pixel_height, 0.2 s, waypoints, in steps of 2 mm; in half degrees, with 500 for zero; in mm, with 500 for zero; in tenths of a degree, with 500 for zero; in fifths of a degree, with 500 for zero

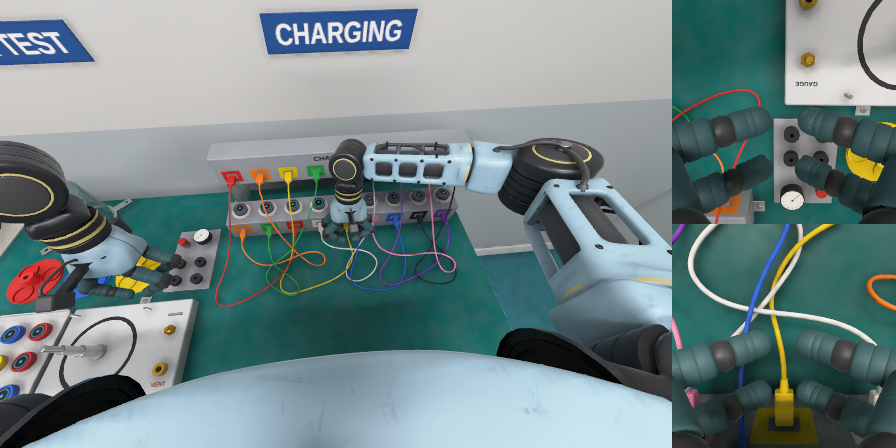R 31 516 284, 3 97 -24, -99 0 -11, 13, tips 19 -15 109, 19 14 109, -19 16 109, -19 -16 109. L -321 386 115, 2 98 -20, -100 0 -10, 14, tips 19 15 109, 19 -15 109, -19 -15 109, -19 15 109. Base. Head -6 57. Camera 1331, 0 84 54, 100 0 0

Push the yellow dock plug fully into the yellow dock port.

R347238408500500500501t500499500i500501500m500499500r500501500 L149287472500500501499t500500500i500500500m500500500r500500500 B499500500 E502499
